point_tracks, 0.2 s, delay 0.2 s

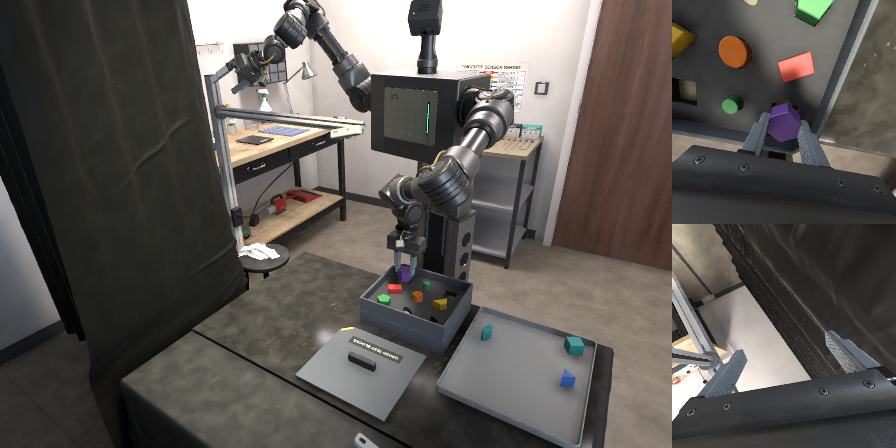R -374 -469 1388, -84 45 30, -33 1 -95, 110. L 220 146 1316, 4 90 43, -82 -21 52, 39. Base. Camera 815, -4 -90 -43
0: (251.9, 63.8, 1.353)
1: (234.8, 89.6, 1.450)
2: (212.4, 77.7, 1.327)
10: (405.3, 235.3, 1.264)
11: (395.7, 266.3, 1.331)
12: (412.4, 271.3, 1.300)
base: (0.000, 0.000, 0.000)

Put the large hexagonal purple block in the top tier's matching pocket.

0: (252.0, 63.8, 1.353)
1: (234.8, 89.6, 1.450)
2: (212.4, 77.7, 1.327)
10: (404.9, 237.3, 1.266)
11: (400.7, 269.7, 1.322)
12: (406.6, 271.4, 1.312)
